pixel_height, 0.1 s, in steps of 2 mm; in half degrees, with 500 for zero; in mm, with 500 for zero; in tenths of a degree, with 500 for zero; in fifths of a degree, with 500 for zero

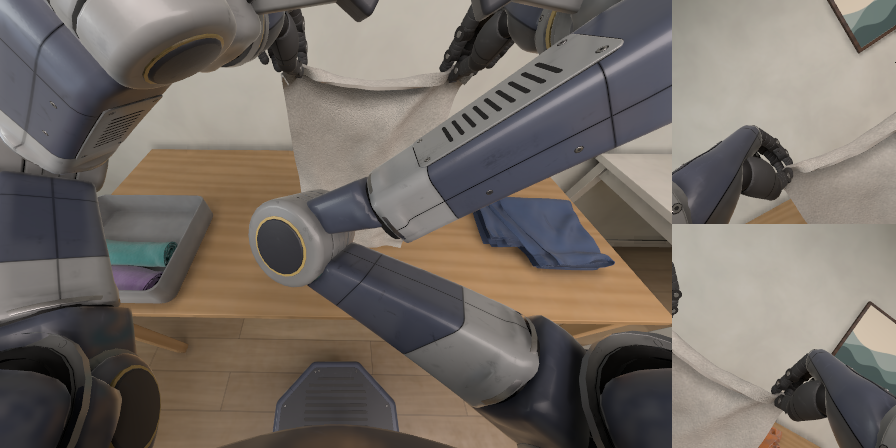R 162 107 354, -10 80 59, 2 -59 81, 0, tips 13 40 125, 25 50 126, 4 53 126, -13 47 122, -28 49 110. L -53 108 357, 11 80 59, 0 59 -81, 0, tips 16 -44 122, 22 -60 126, 4 -56 125, -12 -52 121, -27 -54 109. Base. Head 0 52. Camera 1423, 0 79 62, 100 0 0

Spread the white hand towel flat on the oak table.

R445079656499501500500t505529486i494484492m501490495r500500500l500500500 L279079655499500501500t502480490i499516494m500507497r500500500l500500500 B500500500 E501500
